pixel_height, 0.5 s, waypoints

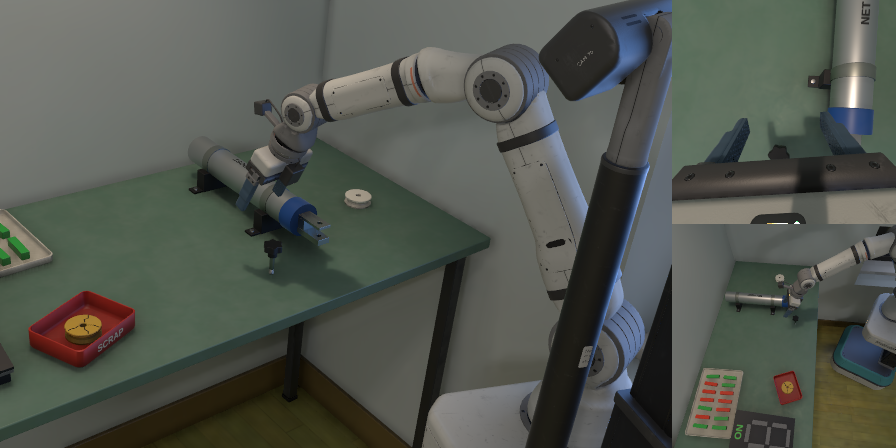R -64 764 1474, -32 91 27, 66 1 75, 84. Camera 900, 5 48 88, 100 -10 0

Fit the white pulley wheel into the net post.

R331167137503528501500
